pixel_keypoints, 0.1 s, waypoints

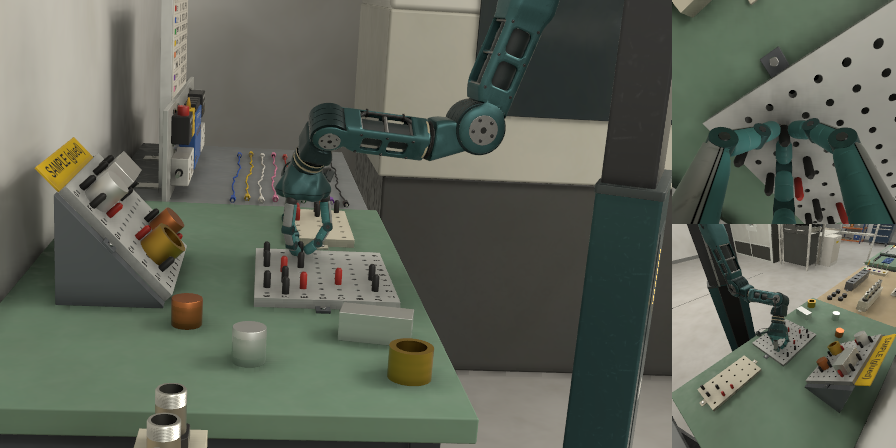R -66 41 1724, -6 97 24, 53 24 -81, 11, tips 0 -14 152, 12 7 151, -12 7 152. Base. Camera 499, 6 -97 -24

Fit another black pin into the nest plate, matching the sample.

R468422498458513501470522496t500494500i505503500m495503500 B500500500
